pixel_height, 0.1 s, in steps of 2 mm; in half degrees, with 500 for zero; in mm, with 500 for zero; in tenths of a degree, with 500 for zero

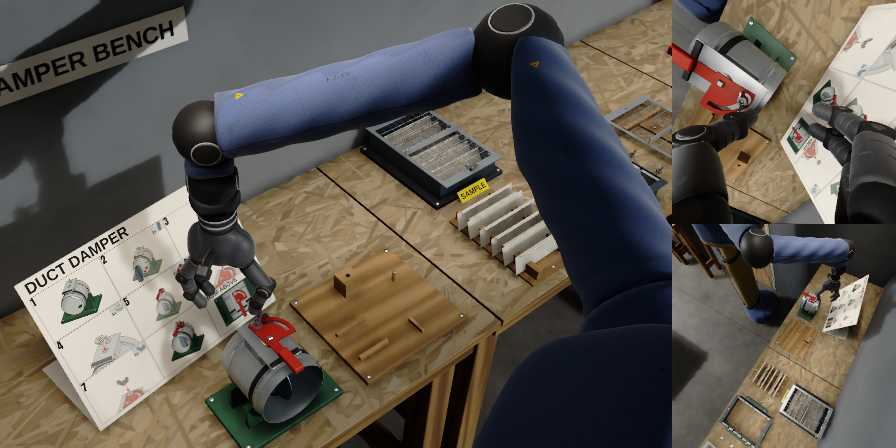R -177 986 867, 0 100 0, -95 1 31, 70, tips 0 -46 175, 15 46 176, -15 46 177. Base. Camera 2086, 0 68 73, 100 0 0

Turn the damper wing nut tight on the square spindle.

R237300549500500500503t500497500i500500500m500500500 B500500500
